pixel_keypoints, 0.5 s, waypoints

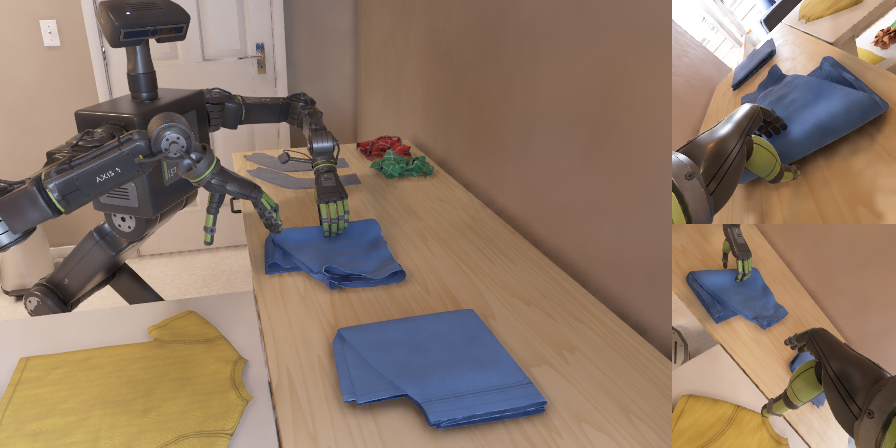R -173 14 1044, 2 91 41, 86 -23 46, 96, tips 15 -12 123, 21 106 124, 4 106 125, -13 107 122, -28 104 102. L -26 9 1472, 3 95 32, -21 -30 93, 60, tips 15 -9 125, 21 -84 125, 4 -85 125, -13 -85 121, -28 -87 109. Base. Camera 1423, -2 -91 -41

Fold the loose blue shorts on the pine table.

R398416500t500500500i500500500m500500499r500500500l501500500 L487440502487501500492515505t500500500i500501500m500500500r500500500 B500500500
